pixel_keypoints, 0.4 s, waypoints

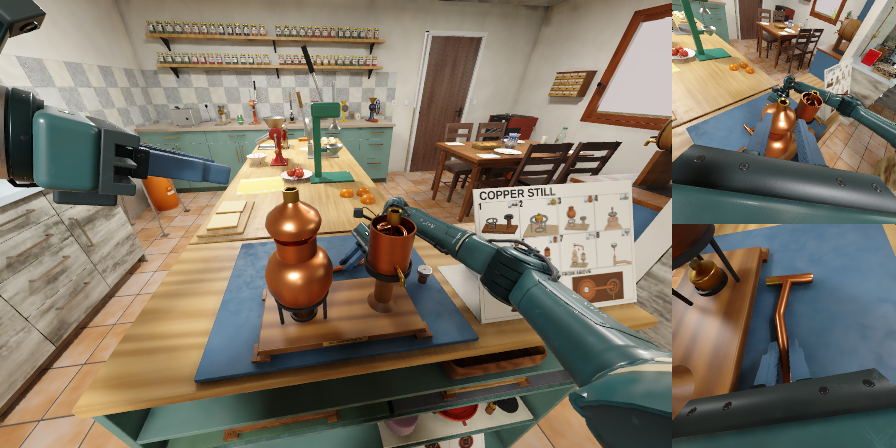R 28 116 644, -67 73 13, -37 -48 80, 14. L -146 -63 262, 62 0 79, 74 35 -58, 33. Base. Head -17 31. Camera 458, 0 -86 -51

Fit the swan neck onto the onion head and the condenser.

R539500480510551484507545468 L204373502 B500500500
